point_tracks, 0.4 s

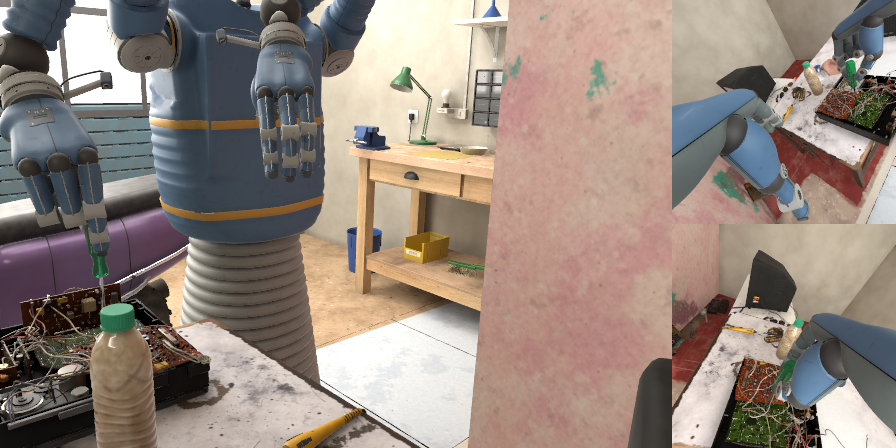R -361 20 838, 17 95 27, 46 16 -87, 6, tips 26 54 197, 30 99 199, 11 71 102, -18 61 94. L -117 -120 1049, -2 97 25, -19 -25 95, 154, tips 26 17 196, 37 -167 198, 7 -168 200, -22 -169 194. Camera 464, 2 -97 -25
0: (70.7, 157.9, 0.806)
1: (93.9, 234.7, 0.849)
2: (95.3, 237.9, 0.827)
3: (0.026, 0.054, 0.197)
4: (0.030, 0.099, 0.199)
5: (0.011, 0.071, 0.102)
6: (-0.018, 0.061, 0.094)
10: (272.5, 93.3, 1.019)
11: (269.0, 152.7, 1.132)
12: (277.0, 166.0, 0.967)
13: (0.026, 0.017, 0.196)
14: (0.037, -0.167, 0.198)
15: (0.007, -0.168, 0.200)
16: (-0.022, -0.169, 0.194)

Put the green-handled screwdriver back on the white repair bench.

0: (75.4, 158.0, 0.818)
1: (97.8, 235.6, 0.851)
2: (93.2, 238.4, 0.831)
3: (0.028, 0.063, 0.195)
4: (0.031, 0.089, 0.197)
10: (272.6, 93.0, 1.020)
11: (269.2, 152.5, 1.132)
12: (277.2, 165.6, 0.967)
